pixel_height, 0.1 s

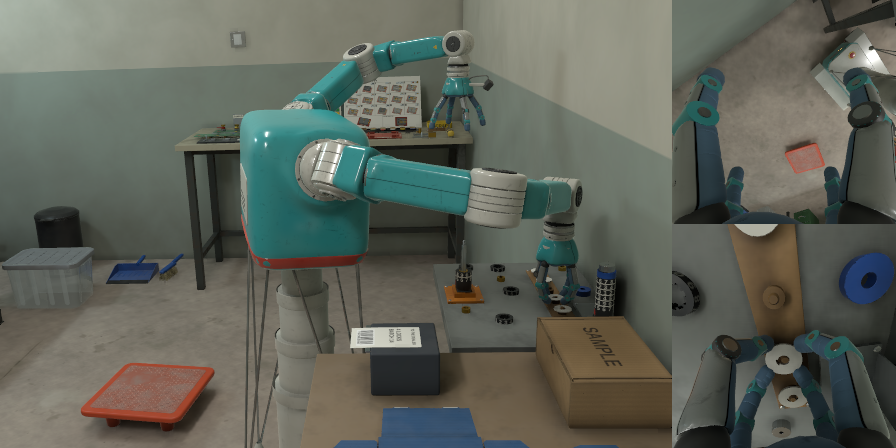R 431 563 1371, 0 100 0, 54 0 -84, 31, tips 0 -22 123, 22 0 123, 0 22 123, -22 0 123. L 324 288 1961, 0 100 0, 19 0 -98, 126, tips 0 73 123, 73 0 123, 0 -73 123, -73 0 123. Base. Camera 583, -1 28 96, 100 4 0

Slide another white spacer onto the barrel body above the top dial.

R553285042500501500484t500504498i494500498m500494498r505500498 L456122296 B500500500
